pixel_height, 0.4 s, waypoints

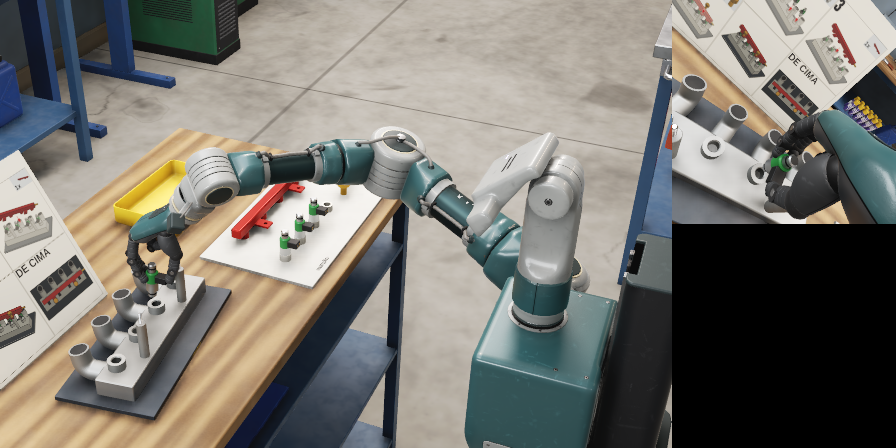R -290 932 1297, 0 100 0, -96 0 27, 28, tips 16 25 124, 25 65 125, 5 69 126, -10 43 56, -22 42 51. Base. Camera 1053, 0 54 84, 100 -1 0

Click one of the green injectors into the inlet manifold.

R156274119500499500485t505539484i496479492m500478490r500500500l500500500 B500500500
